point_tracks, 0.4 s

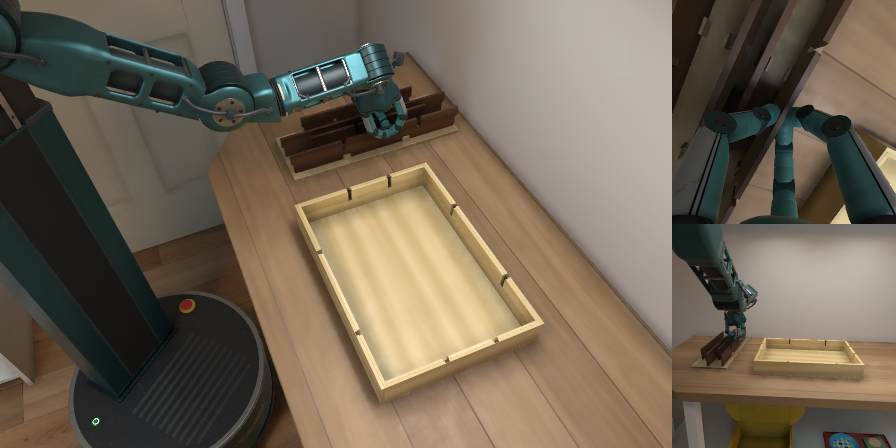R 113 -202 1194, 33 53 78, 35 70 -62, 0, tips 0 -13 152, 5 3 151, -5 3 150. Base. Camera 846, -6 -64 -76
0: (372.4, 88.6, 1.100)
1: (385.9, 125.9, 1.200)
2: (389.7, 131.5, 1.188)
3: (0.000, -0.013, 0.152)
4: (0.005, 0.003, 0.151)
5: (-0.005, 0.003, 0.150)
base: (0.000, 0.000, 0.000)

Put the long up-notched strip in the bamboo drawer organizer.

0: (374.0, 75.4, 1.077)
1: (382.4, 109.6, 1.190)
2: (394.4, 126.7, 1.152)
3: (0.000, 0.020, 0.129)
4: (-0.029, -0.017, 0.116)
5: (0.029, -0.016, 0.116)
